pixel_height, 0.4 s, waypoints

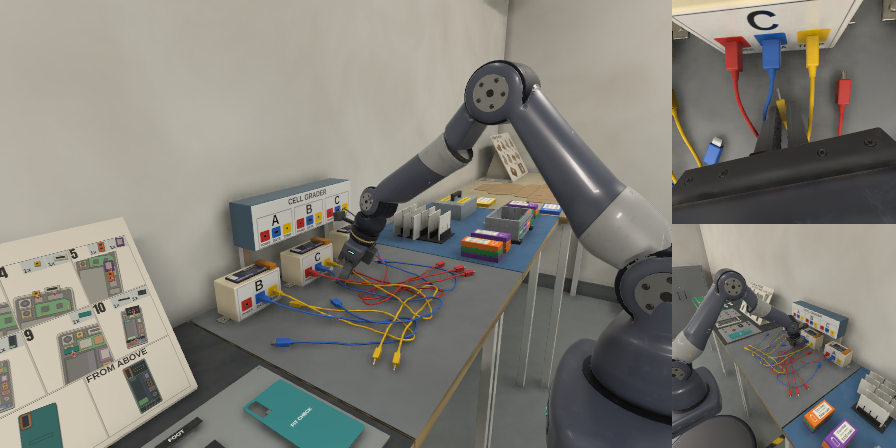R 4 395 863, -39 91 17, 39 0 92, 10. Base. Camera 410, -1 28 96, 100 4 0

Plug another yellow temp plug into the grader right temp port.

R346269041500501500490 B500500500
